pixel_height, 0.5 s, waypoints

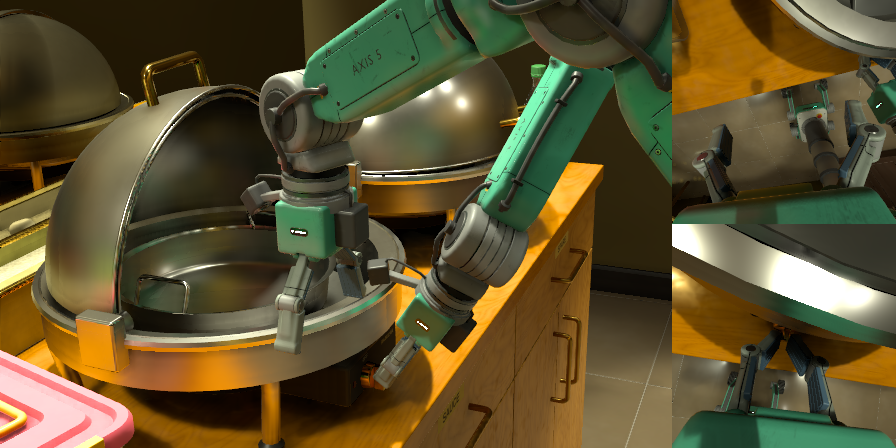R 40 560 1005, -49 84 24, 44 0 90, 9. L -30 408 836, 0 100 0, 46 0 89, 116. Camera 619, -1 34 94, 100 4 0

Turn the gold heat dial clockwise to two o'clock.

R389372057464500517491 L323322211500500500500
